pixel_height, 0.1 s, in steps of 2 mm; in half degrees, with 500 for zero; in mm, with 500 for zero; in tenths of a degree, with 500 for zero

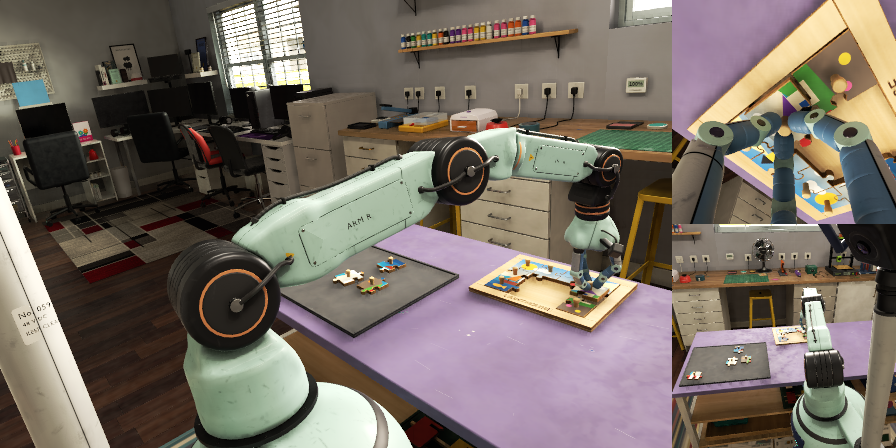R 460 511 890, 5 100 5, -87 2 50, 7, tips 0 -11 146, 11 6 146, -10 5 147. Base. Camera 1379, -4 34 94, 99 13 0

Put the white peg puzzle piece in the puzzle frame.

R589281433501500500493t500506497i494496497m508496496 B500500500
